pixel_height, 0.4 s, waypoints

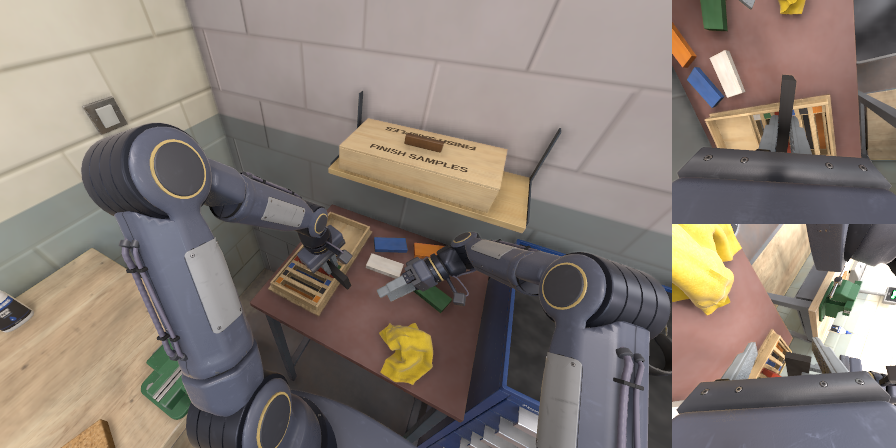R 132 623 375, -82 53 -20, -45 -82 -36, 78. L -15 611 453, 21 96 16, -71 26 -65, 15. Base. Camera 777, 0 70 71, 100 0 0

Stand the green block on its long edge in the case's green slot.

R407304134521498473500 L307259156484474514485
